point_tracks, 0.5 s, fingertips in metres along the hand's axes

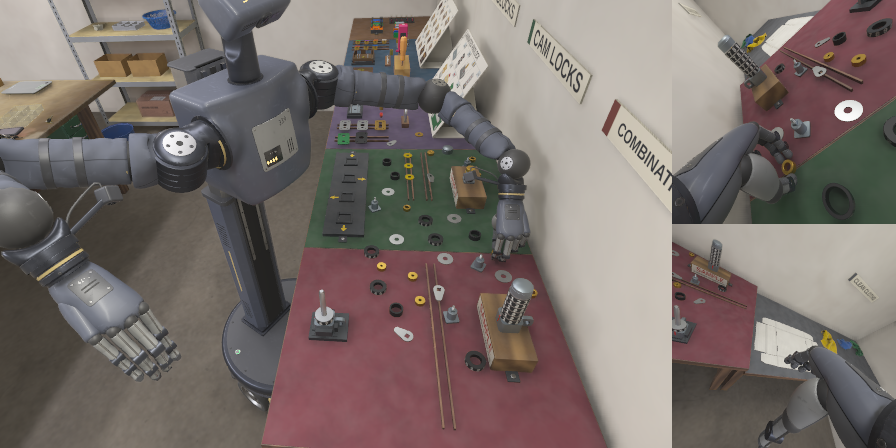R -276 163 563, 5 75 66, 85 32 -43, 96, tips 15 -12 123, 21 106 124, 4 106 125, -13 107 122, -28 104 102. L 413 69 1010, 5 75 66, 13 -66 74, 22, tips 15 -28 124, 24 -65 125, 6 -65 125, -10 -40 66, -22 -40 59. Camera 753, -5 -75 -66
0: (105.7, 282.6, 0.484)
1: (117.3, 320.2, 0.587)
2: (169.3, 355.9, 0.538)
3 thumb: (0.015, -0.012, 0.123)
4 index: (0.021, 0.106, 0.124)
5 middle: (0.004, 0.106, 0.125)
6 ring: (-0.013, 0.107, 0.122)
7 little: (-0.028, 0.104, 0.102)
10: (507.0, 214.2, 0.931)
11: (494.3, 244.1, 1.026)
12: (497.0, 255.7, 0.995)
13 thumb: (0.015, -0.028, 0.124)
14 index: (0.024, -0.065, 0.125)
15 middle: (0.006, -0.065, 0.125)
16 ring: (-0.010, -0.040, 0.066)
17 little: (-0.022, -0.040, 0.059)

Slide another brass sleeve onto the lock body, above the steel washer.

0: (105.6, 282.8, 0.484)
1: (117.3, 320.3, 0.587)
2: (169.3, 356.0, 0.538)
10: (506.9, 214.5, 0.932)
11: (494.9, 247.3, 1.019)
12: (496.2, 253.0, 1.004)
13 thumb: (0.016, -0.040, 0.121)
14 index: (0.023, -0.059, 0.124)
15 middle: (0.006, -0.059, 0.124)
16 ring: (-0.010, -0.040, 0.060)
17 little: (-0.020, -0.040, 0.055)
